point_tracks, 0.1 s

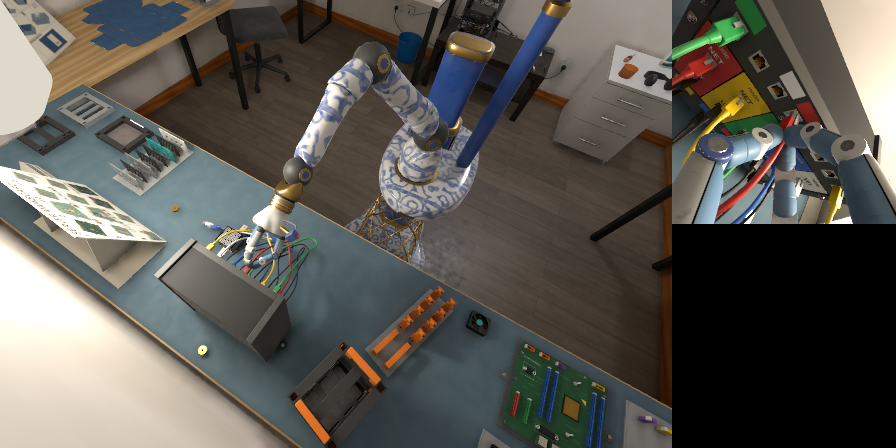R -209 95 768, -47 88 5, -85 -44 -29, 2, tips 0 -10 146, 7 4 145, -8 6 147. Base. Camera 953, 7 -52 -85
0: (273.0, 218.6, 0.762)
1: (255.0, 263.0, 0.771)
2: (246.6, 259.4, 0.765)
3: (0.000, -0.010, 0.146)
4: (0.007, 0.004, 0.145)
5: (-0.008, 0.006, 0.147)
base: (0.000, 0.000, 0.000)

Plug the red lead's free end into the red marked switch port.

0: (271.4, 221.7, 0.760)
1: (254.3, 266.6, 0.770)
2: (244.0, 262.2, 0.762)
3: (0.000, 0.007, 0.136)
4: (-0.011, -0.006, 0.132)
5: (0.014, -0.008, 0.131)
